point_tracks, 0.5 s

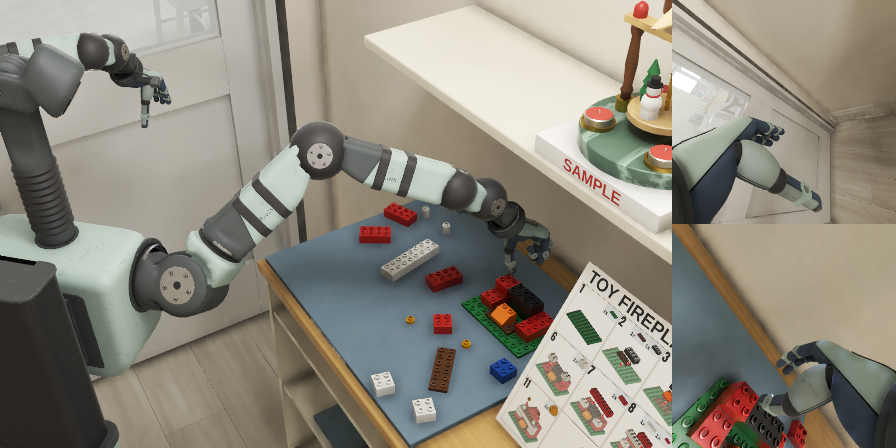R 340 70 1484, 10 84 53, 87 -33 36, 41, tips 14 13 105, 20 67 106, 5 66 105, -9 34 56. L -373 -233 1707, 5 80 60, -28 59 -76, 81, tips 13 10 103, 18 -89 104, 3 -89 105, -11 -90 102. Base. Camera 1063, -5 -79 -61
0: (525.3, 204.7, 1.420)
1: (510.6, 267.7, 1.473)
2: (537.2, 255.9, 1.495)
3: (0.014, 0.013, 0.105)
4: (0.020, 0.067, 0.106)
5: (0.005, 0.066, 0.105)
6: (-0.009, 0.034, 0.056)
10: (143.6, 57.2, 1.634)
11: (143.5, 122.5, 1.669)
12: (165.2, 98.7, 1.745)
13: (0.013, 0.010, 0.103)
14: (0.018, -0.089, 0.104)
15: (0.003, -0.089, 0.105)
16: (-0.011, -0.090, 0.102)
base: (0.000, 0.000, 0.000)

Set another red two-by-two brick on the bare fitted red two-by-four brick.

0: (568.2, 236.2, 1.373)
1: (560.5, 306.7, 1.402)
2: (589.9, 295.1, 1.421)
3: (0.013, 0.013, 0.105)
4: (0.020, 0.067, 0.105)
10: (143.7, 57.2, 1.633)
11: (143.5, 122.5, 1.668)
12: (165.2, 98.7, 1.744)
